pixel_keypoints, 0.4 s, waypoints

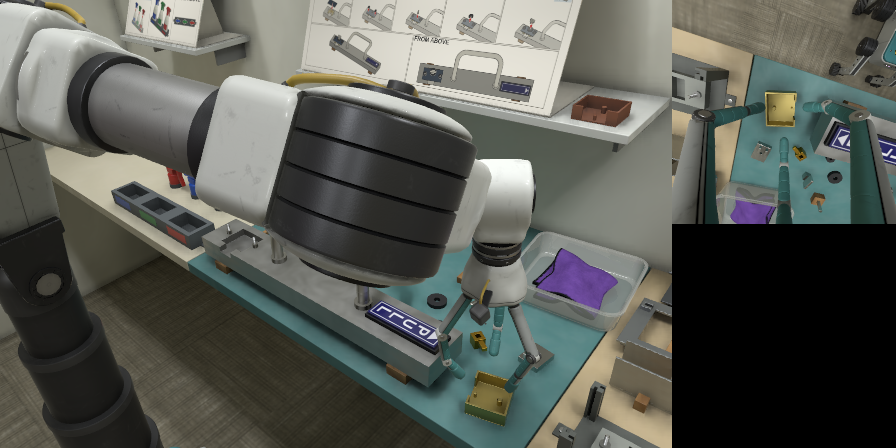R 222 211 774, 10 85 51, -55 -38 74, 66, tips 0 -39 200, 34 20 199, -34 20 199. Base. Camera 672, -8 -85 -52

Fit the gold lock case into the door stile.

R648623510674730527613702496t500500500i501500500m500500500 B500500500
